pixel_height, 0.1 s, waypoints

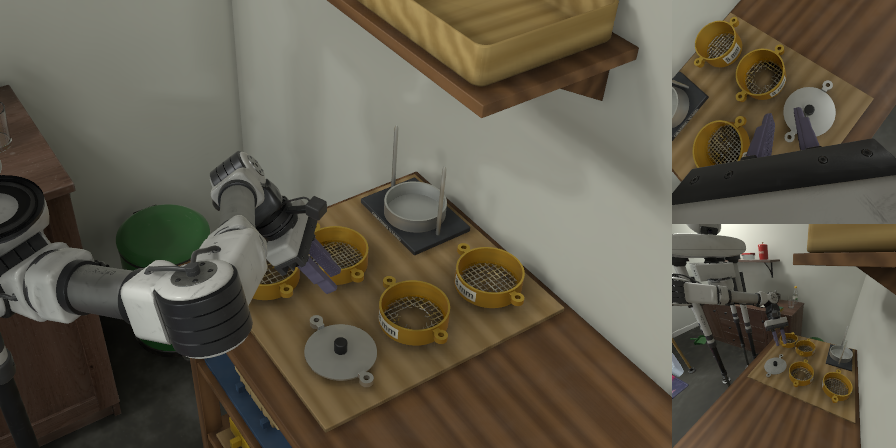R -6 1001 1030, 60 79 -10, -16 0 -99, 28. Camera 1138, 0 65 76, 100 0 0

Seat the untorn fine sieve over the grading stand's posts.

R336259100498490481500
